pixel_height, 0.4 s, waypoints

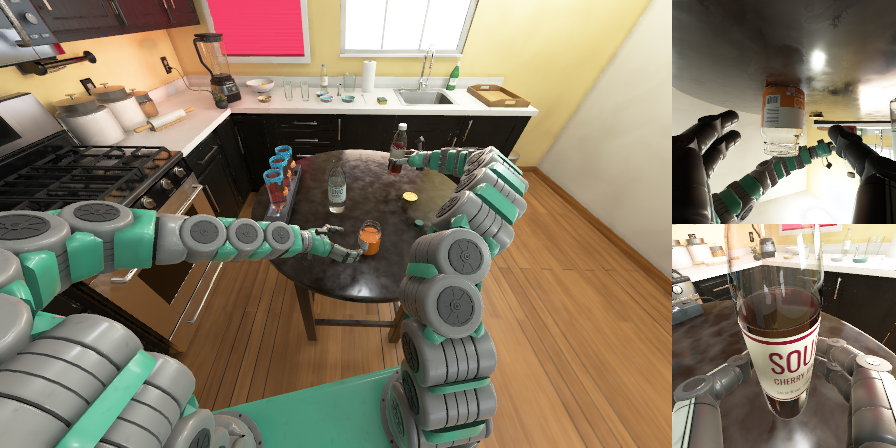R 266 478 906, -59 33 73, 78 1 63, 45, tips 0 -32 145, 12 29 145, -12 31 145. L 37 520 454, 78 47 40, -45 -1 89, 92, tips 0 55 146, 12 -54 146, -12 -54 147. Camera 590, 0 70 72, 100 0 0

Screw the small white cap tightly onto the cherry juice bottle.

R389148103501518499485t500533487i500475492m500474492 L347241070500500500501t500500500i500500500m500500500
